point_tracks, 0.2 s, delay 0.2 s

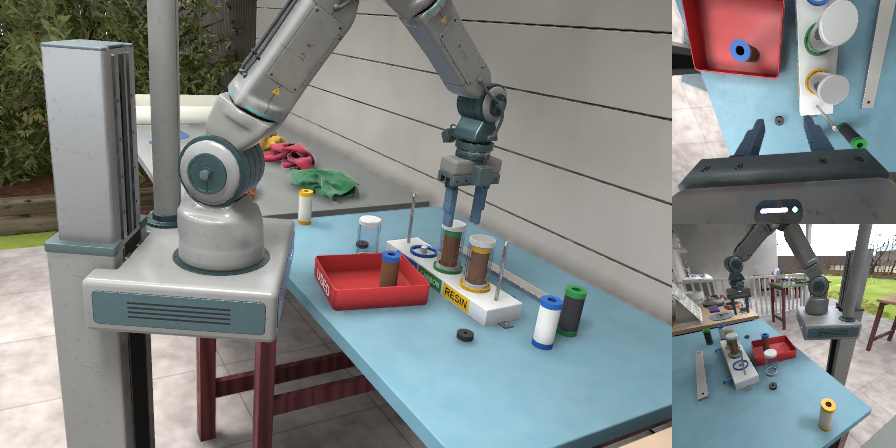R 243 -11 1104, -9 94 34, 89 -8 44, 55. Base. Camera 557, 7 -94 -34
0: (471.2, 156.7, 1.064)
1: (445.2, 218.9, 1.088)
2: (476.2, 216.0, 1.121)
base: (0.000, 0.000, 0.000)

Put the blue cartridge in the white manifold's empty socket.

0: (530.3, 170.3, 1.018)
1: (502.0, 235.0, 1.042)
2: (532.7, 231.2, 1.075)
